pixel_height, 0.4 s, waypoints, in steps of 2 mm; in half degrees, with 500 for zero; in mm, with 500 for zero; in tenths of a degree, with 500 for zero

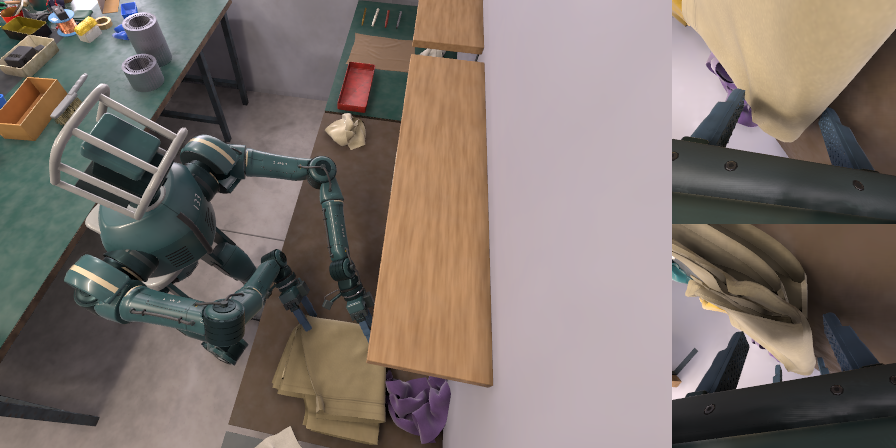R -78 1101 340, 50 55 -67, 12 72 68, 75. L 105 1100 306, 41 59 -69, 12 72 68, 75. Base. Camera 1929, 0 85 53, 100 0 0

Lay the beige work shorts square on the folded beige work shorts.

R308325414501501499500 L369336414499500499500 B500500500
